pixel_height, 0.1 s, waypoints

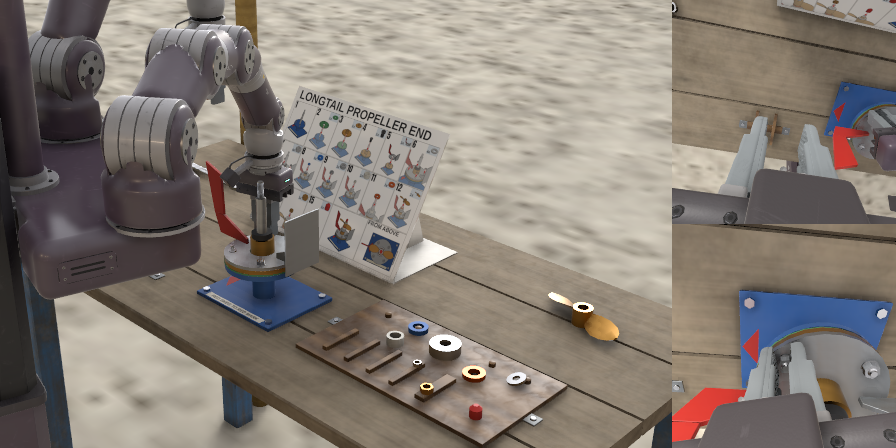R -131 841 1795, 0 100 0, 87 0 -49, 14. L -243 638 1973, 0 100 0, 71 0 -71, 30. Base. Camera 945, 0 42 91, 100 0 0

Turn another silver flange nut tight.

R265228104500502500486 L210094307501500500500 B500499500
